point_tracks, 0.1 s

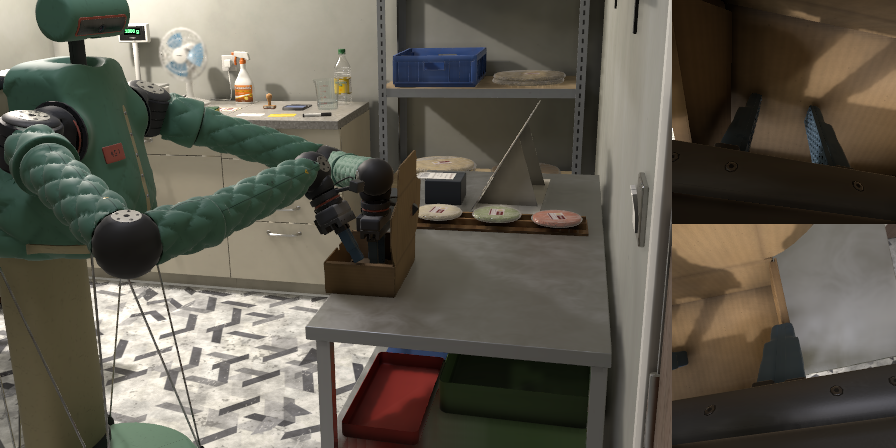R 46 69 1748, 48 88 0, -29 15 -95, 0. L 99 90 1927, 4 96 29, -32 29 -90, 45. Base. Camera 666, -4 -96 -29
0: (329.4, 206.4, 1.748)
1: (357.3, 254.1, 1.757)
2: (354.9, 255.8, 1.738)
10: (375.0, 212.4, 1.892)
11: (372.5, 265.2, 1.897)
12: (380.1, 256.2, 1.956)
base: (0.000, 0.000, 0.000)

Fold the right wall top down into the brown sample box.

0: (329.7, 212.2, 1.751)
1: (357.1, 259.9, 1.760)
2: (354.7, 261.8, 1.741)
10: (373.4, 202.2, 1.886)
11: (370.7, 255.2, 1.891)
12: (378.4, 246.5, 1.950)
